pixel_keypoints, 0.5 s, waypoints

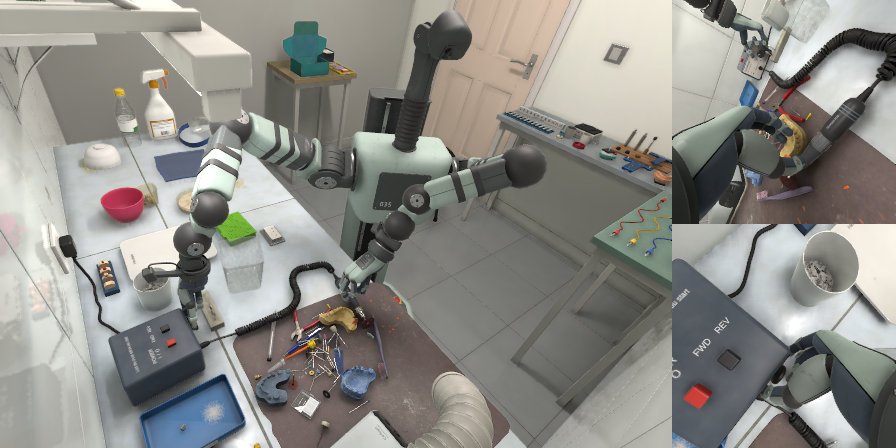R -313 213 768, 14 99 0, -50 8 86, 28, tips 13 11 104, 14 67 105, 6 36 59, -8 34 52. L 47 169 870, -3 86 51, 88 -22 42, 30, tips 13 -18 105, 20 -61 105, 5 -60 105, -8 -34 56. Base. Camera 728, 11 -77 -62

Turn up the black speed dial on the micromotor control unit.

R349559490357644504354637496t500504501i499497501m500500503r500500502 L521542500526597498510605502t500500500i500501500m500500500r500500501 B500500500
